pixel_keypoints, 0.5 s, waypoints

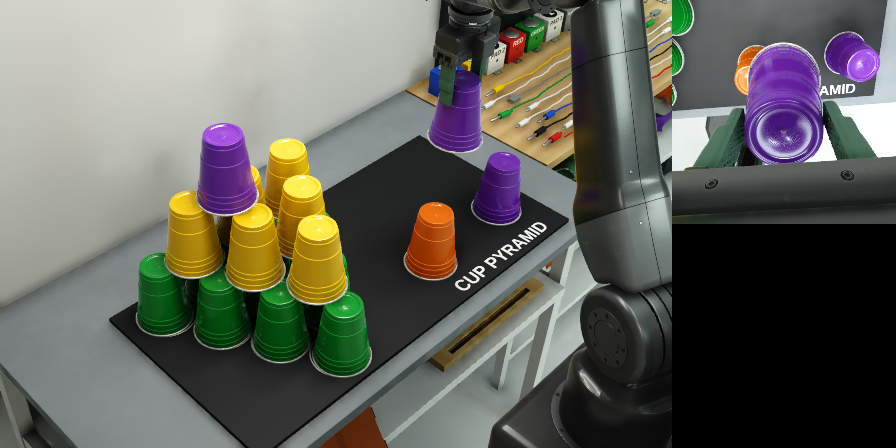R 207 -224 1511, -2 76 65, 71 -44 55, 66. Base. Camera 1143, 2 -76 -65

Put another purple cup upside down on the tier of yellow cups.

R541223420518341424555311424
